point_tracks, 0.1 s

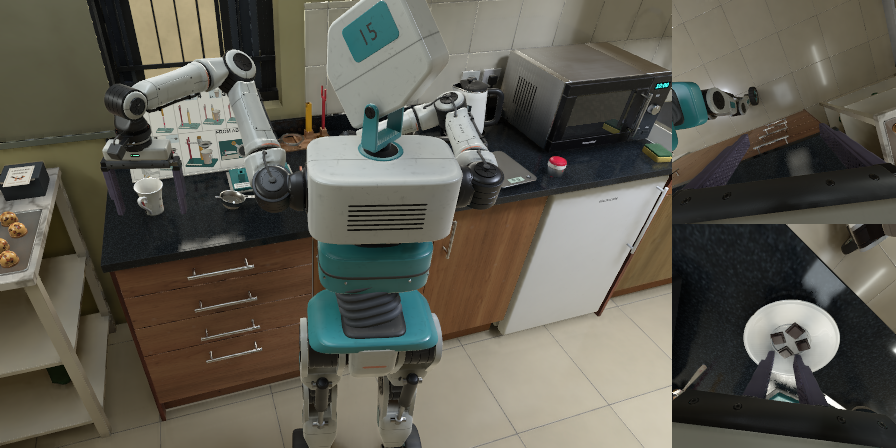R -47 -98 1622, -33 52 79, -70 43 -57, 35. L -422 -38 1125, -3 79 62, -100 2 -8, 128. Base. Camera 1850, 3 -79 -62
0: (332.7, 171.7, 1.527)
1: (326.8, 190.3, 1.638)
2: (314.9, 196.8, 1.606)
10: (140.2, 161.6, 1.051)
11: (118.2, 207.3, 1.119)
12: (184.2, 206.0, 1.131)
base: (0.000, 0.000, 0.000)

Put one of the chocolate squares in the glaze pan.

0: (332.7, 172.3, 1.529)
1: (326.4, 191.0, 1.638)
2: (315.2, 197.1, 1.608)
10: (140.2, 161.6, 1.051)
11: (118.2, 207.3, 1.120)
12: (184.2, 206.0, 1.131)
